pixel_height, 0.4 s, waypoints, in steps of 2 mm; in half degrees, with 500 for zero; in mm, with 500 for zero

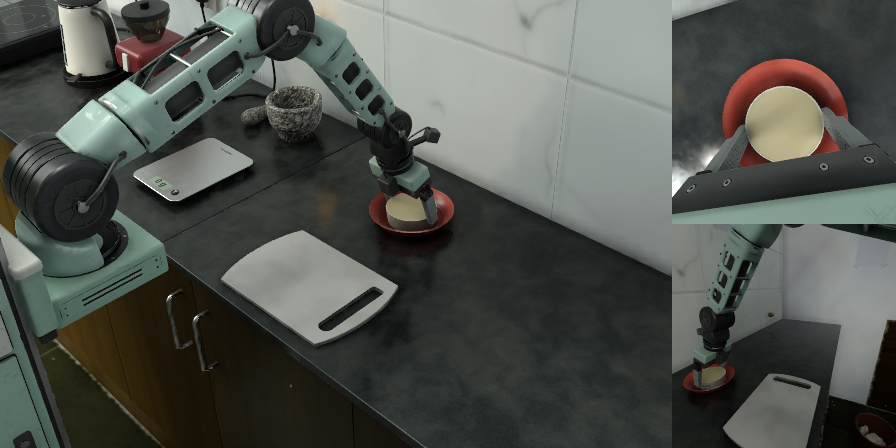R 101 949 1383, 23 95 21, 68 0 -73, 99. Camera 1790, -3 58 81, 100 5 0

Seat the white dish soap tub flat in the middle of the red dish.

R410206420500500500511
